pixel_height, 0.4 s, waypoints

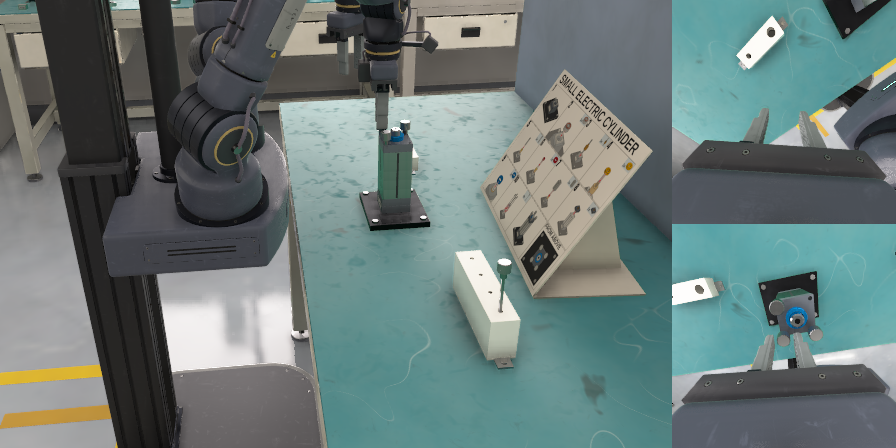R 81 489 1314, 0 100 0, 2 0 -100, 27. L 27 457 1556, 0 100 0, -62 0 -78, 43. Base. Camera 680, -1 48 88, 100 1 0

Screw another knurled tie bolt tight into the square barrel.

R381118191500430500484 L350065224 B500500500
